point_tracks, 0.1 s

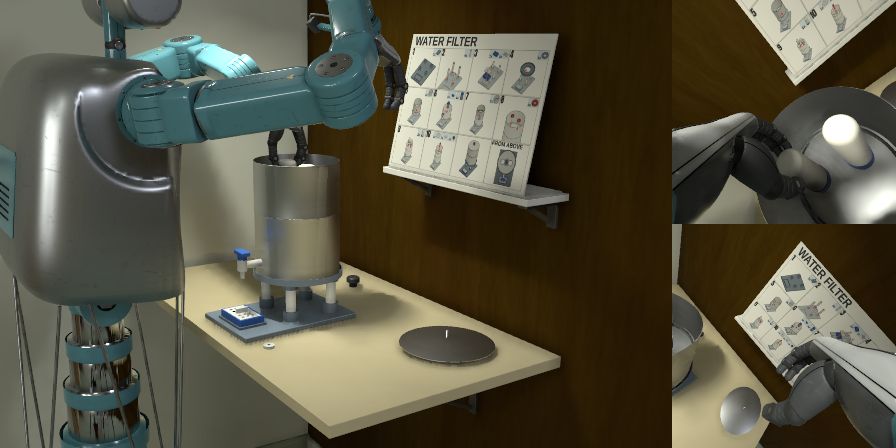R 83 -228 1498, -1 97 22, 74 -14 66, 47, tips 15 16 125, 24 77 125, 6 78 125. L -111 -137 1764, 0 97 24, -75 15 -65, 40, tips 16 -19 125, 24 -75 125, 7 -74 126. Base. Camera 618, 1 -97 -23
0: (380.1, 38.0, 1.471)
1: (366.1, 103.7, 1.476)
2: (390.7, 102.2, 1.520)
3: (0.015, 0.016, 0.125)
4: (0.024, 0.077, 0.125)
5: (0.006, 0.078, 0.125)
10: (284.8, 107.6, 1.735)
11: (274.7, 163.0, 1.744)
12: (295.9, 160.3, 1.783)
13: (0.016, -0.019, 0.125)
14: (0.024, -0.075, 0.125)
15: (0.007, -0.074, 0.126)
base: (0.000, 0.000, 0.000)

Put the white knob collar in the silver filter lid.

10: (284.8, 107.7, 1.735)
11: (277.9, 162.7, 1.750)
12: (292.7, 160.7, 1.777)
13: (0.016, -0.038, 0.120)
14: (0.023, -0.066, 0.123)
15: (0.006, -0.065, 0.123)
